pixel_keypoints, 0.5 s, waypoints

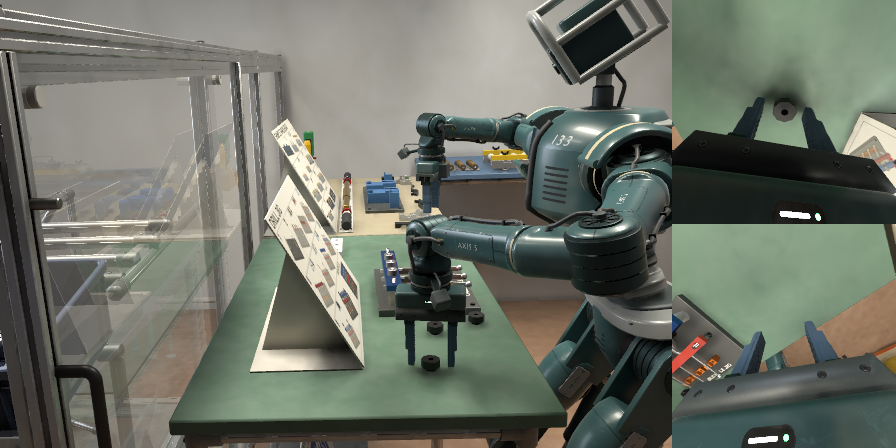R 249 -48 1656, 4 97 25, 44 -24 87, 56. L 158 221 1049, 4 97 24, -98 0 20, 54. Base. Camera 493, -4 -97 -24

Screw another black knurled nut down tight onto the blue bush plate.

R594403500589476500598467500 L593598500583698497604700504 B500500500
